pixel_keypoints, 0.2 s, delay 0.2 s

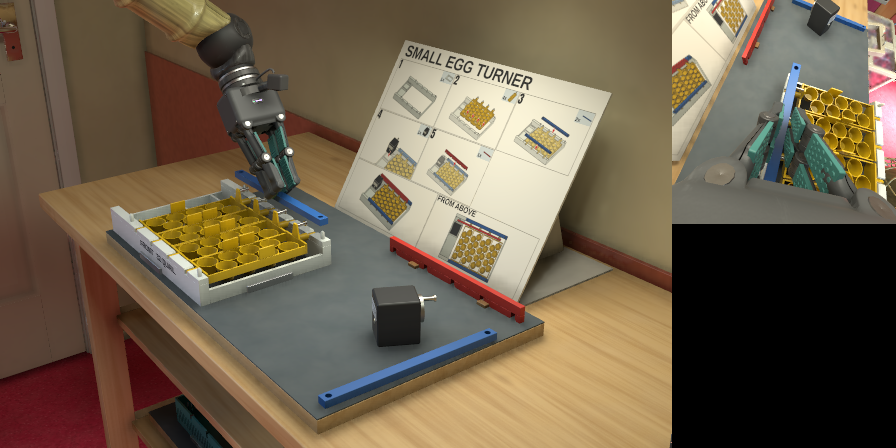R -83 -63 1295, 37 92 -15, -82 25 -51, 13. Camera 573, -2 -92 -40

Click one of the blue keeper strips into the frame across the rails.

R414325500450432499435437501
